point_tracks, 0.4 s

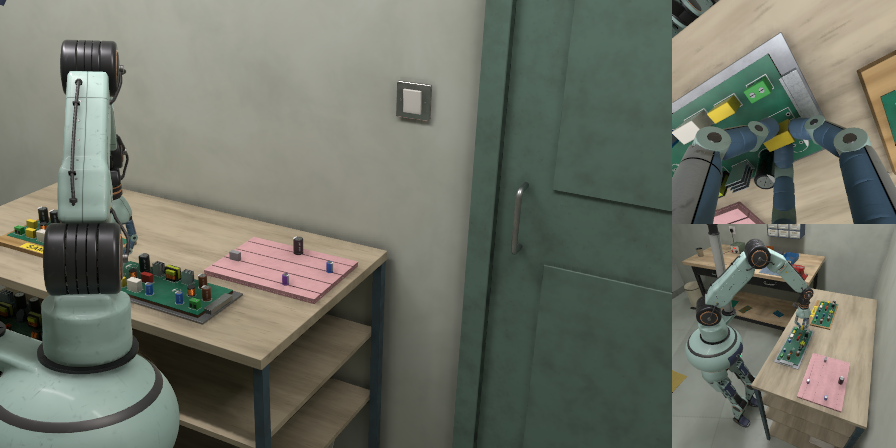R -510 75 1962, 0 92 38, -3 -38 92, 12, tips 0 -14 146, 12 7 146, -12 7 146. Base. Camera 918, 1 -92 -40
0: (109.4, 207.3, 1.916)
1: (113.1, 258.4, 1.948)
2: (116.0, 252.7, 1.977)
3: (0.000, -0.014, 0.146)
4: (0.012, 0.007, 0.146)
5: (-0.012, 0.007, 0.146)
base: (0.000, 0.000, 0.000)

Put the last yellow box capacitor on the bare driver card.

0: (109.9, 213.4, 1.922)
1: (114.4, 263.3, 1.959)
2: (116.2, 259.6, 1.977)
3: (0.000, -0.006, 0.143)
4: (0.002, 0.001, 0.141)
5: (-0.002, 0.001, 0.141)
